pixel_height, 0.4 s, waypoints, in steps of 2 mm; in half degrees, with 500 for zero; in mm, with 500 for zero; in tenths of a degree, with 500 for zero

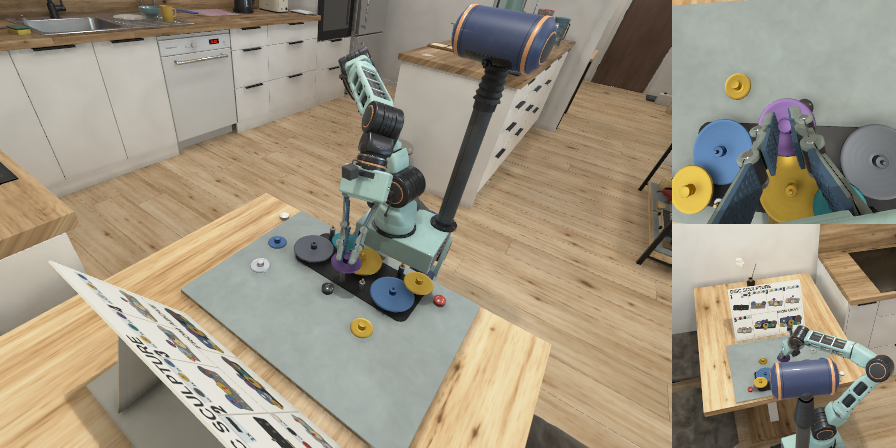R 69 498 548, -17 86 -47, -94 1 35, 14. Base. Camera 1372, 5 61 79, 100 -9 0

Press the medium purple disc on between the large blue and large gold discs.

R364260432500496500486 B500500500
